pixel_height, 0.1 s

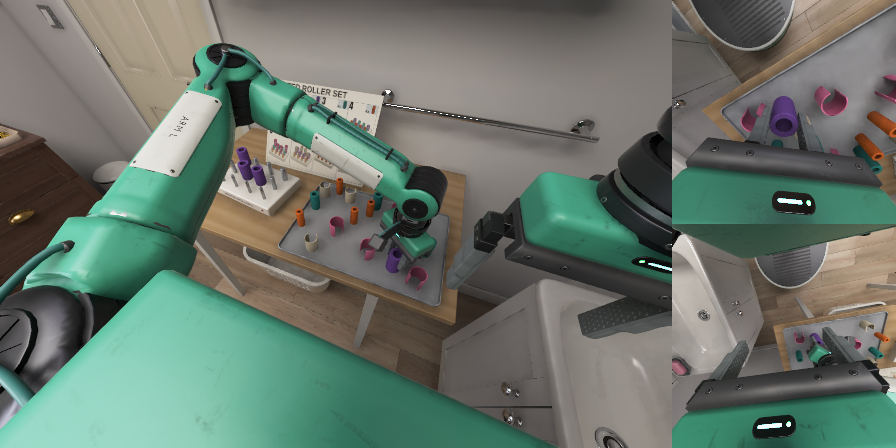R 178 212 81, -1 100 1, -92 -1 38, 110. L 144 468 280, 0 100 1, -46 0 89, 37. Camera 560, 0 77 63, 100 0 0

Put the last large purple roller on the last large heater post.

R521297347 L395241140500500500495
